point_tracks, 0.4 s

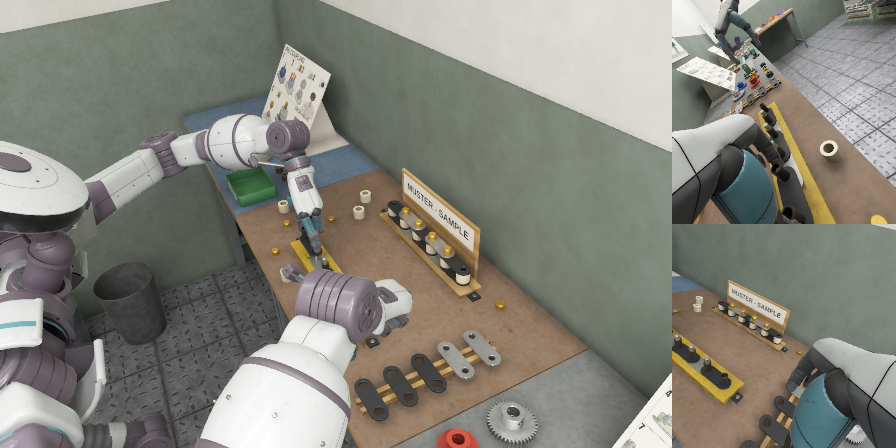R 64 188 879, -6 68 73, 77 -43 47, 54, tips 22 7 153, 21 108 155, 9 54 93. L -66 31 1302, 11 81 58, -40 -50 77, 52, tips 22 -8 153, 22 -105 155, 9 -56 79. Base. Camera 1693, -10 -81 -58
0: (381.8, 293.2, 0.791)
1: (356.3, 346.0, 0.862)
2: (388.4, 322.7, 0.897)
3: (0.022, 0.007, 0.153)
4: (0.021, 0.108, 0.155)
5: (0.009, 0.054, 0.093)
10: (301.7, 195.0, 1.233)
11: (303.6, 228.1, 1.330)
12: (313.9, 242.8, 1.275)
13: (0.022, -0.008, 0.153)
14: (0.022, -0.105, 0.155)
15: (0.009, -0.056, 0.079)
base: (0.000, 0.000, 0.000)

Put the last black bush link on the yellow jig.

0: (381.7, 293.0, 0.791)
1: (356.2, 345.7, 0.862)
2: (388.2, 322.5, 0.896)
5: (0.009, 0.055, 0.093)
10: (302.7, 202.7, 1.245)
11: (305.6, 236.4, 1.336)
12: (313.7, 248.2, 1.293)
13: (0.022, -0.019, 0.153)
14: (0.023, -0.094, 0.155)
